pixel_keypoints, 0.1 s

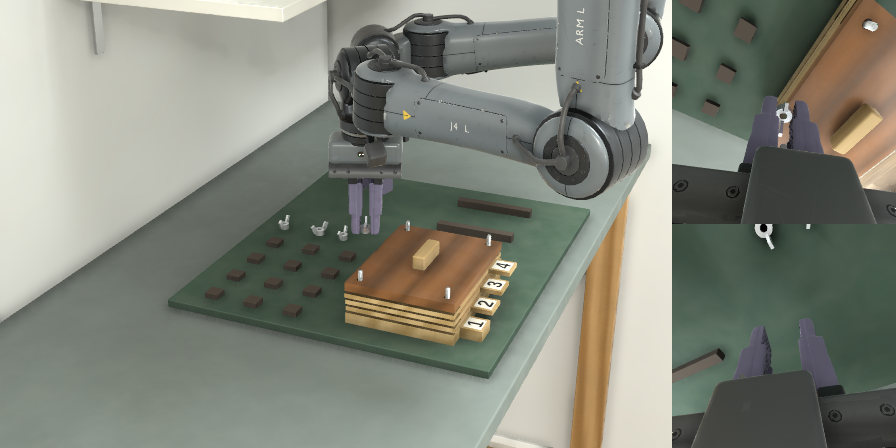R 61 -65 1739, 1 91 42, -75 -27 60, 28. L 40 -2 1512, 1 91 41, 100 2 -7, 14. Base. Camera 737, -1 -91 -41

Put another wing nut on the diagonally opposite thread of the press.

R508342489519459488498446491 L525376468537504470515505468 B500500500
